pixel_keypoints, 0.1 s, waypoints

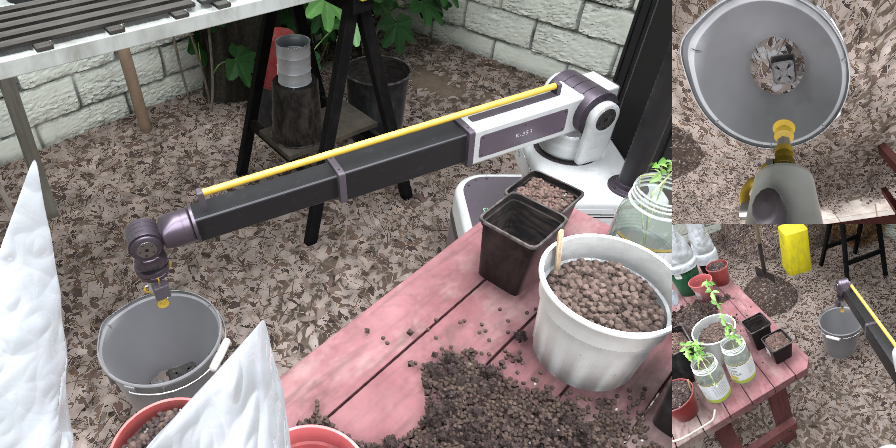R -382 177 1274, 0 76 65, 85 -34 40, 40. Camera 1314, -1 -76 -65

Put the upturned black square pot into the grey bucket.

done
